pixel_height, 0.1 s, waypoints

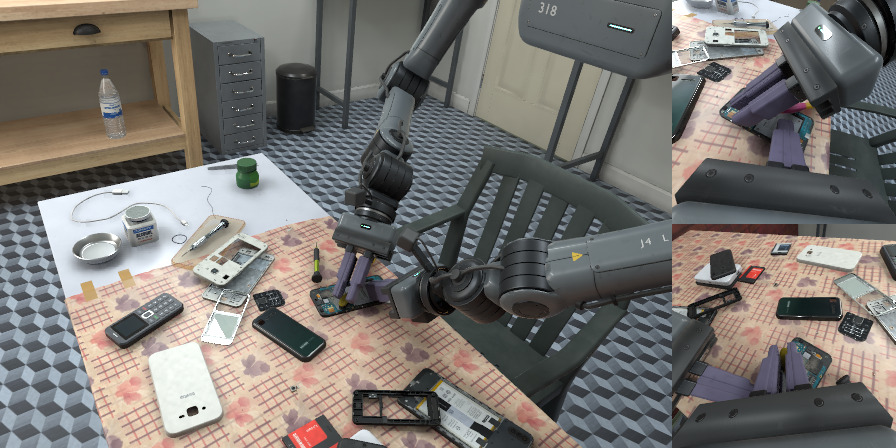R 45 549 617, -31 63 -71, -92 0 40, 12. L 95 558 637, -55 57 61, 75 0 67, 0. Base. Camera 579, 3 56 83, 100 -5 0

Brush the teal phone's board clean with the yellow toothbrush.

R339283029499501500488 L376291016500500500501 B500500500
